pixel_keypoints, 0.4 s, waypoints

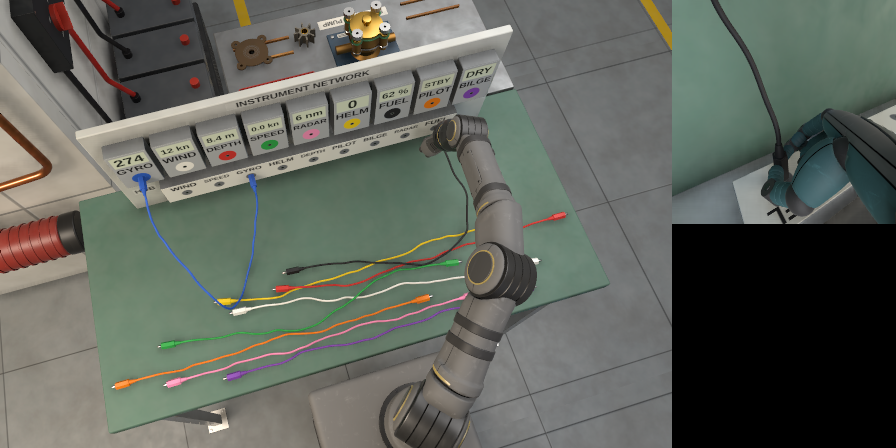R 234 -203 1270, 27 -48 84, -72 48 51, 4, tips 16 26 91, 15 47 92, 6 38 53. Base. Camera 1181, -1 -37 -93

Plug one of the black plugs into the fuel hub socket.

R593394501603361502596368499t500512494i502489494m500500500 B501501500
